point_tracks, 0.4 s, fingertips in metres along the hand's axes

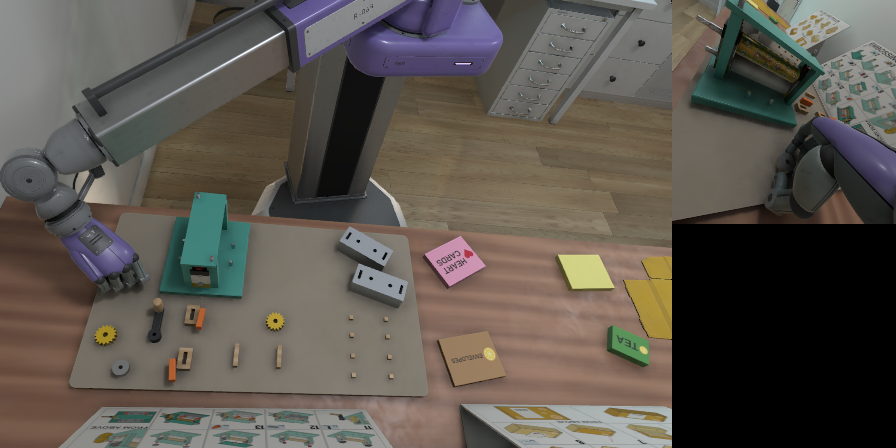R -373 90 799, -18 57 80, 84 51 -18, 11, tips 17 27 104, 17 69 105, 6 36 87, -8 31 78, -18 32 70. Base. Camera 766, 18 -57 -81
0: (108.3, 237.0, 0.703)
1: (116.9, 269.3, 0.802)
2: (130.0, 278.5, 0.797)
3 thumb: (0.017, 0.027, 0.104)
4 index: (0.017, 0.069, 0.105)
5 middle: (0.006, 0.036, 0.087)
6 ring: (-0.008, 0.031, 0.078)
7 little: (-0.018, 0.032, 0.070)
base: (0.000, 0.000, 0.000)

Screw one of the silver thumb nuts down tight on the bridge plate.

0: (108.2, 236.9, 0.703)
1: (118.2, 270.1, 0.802)
2: (128.6, 277.5, 0.798)
3 thumb: (0.017, 0.030, 0.104)
4 index: (0.019, 0.062, 0.104)
7 little: (-0.017, 0.033, 0.070)
